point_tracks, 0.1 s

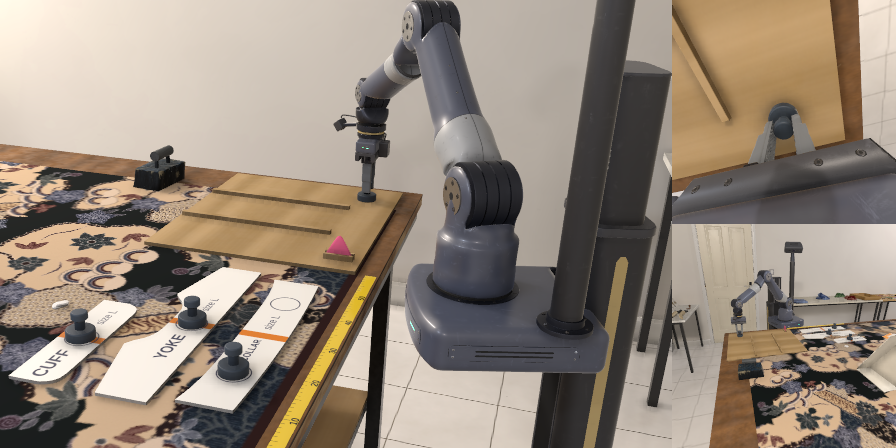R 77 -92 1911, -4 94 34, 25 -32 91, 25. Base. Camera 614, 4 -94 -35
0: (369.8, 135.9, 1.870)
1: (364.9, 187.4, 1.891)
2: (368.9, 182.2, 1.932)
base: (0.000, 0.000, 0.000)

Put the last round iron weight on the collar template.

0: (370.0, 132.5, 1.867)
1: (366.3, 182.6, 1.899)
2: (368.0, 180.3, 1.918)
